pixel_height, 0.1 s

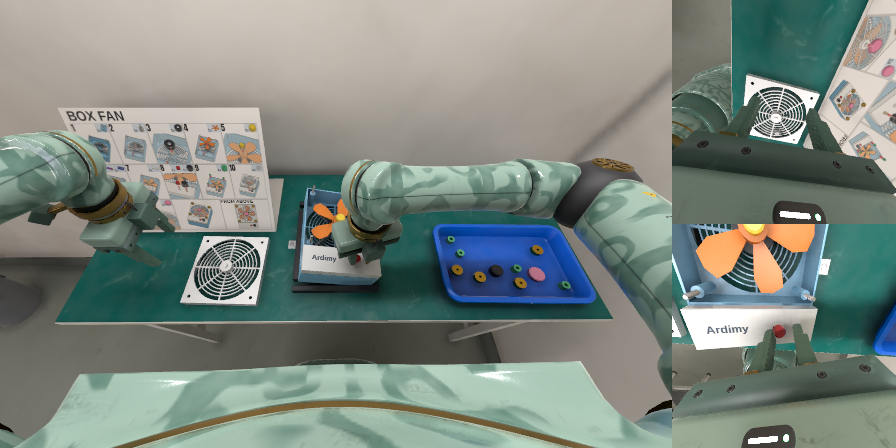R 51 453 204, -1 100 0, 95 1 30, 26. L -346 423 217, 1 100 -1, 0 1 100, 65. Base. Camera 563, 0 85 53, 100 0 0

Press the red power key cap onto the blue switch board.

R391256104500496498498 L160243141500500500500
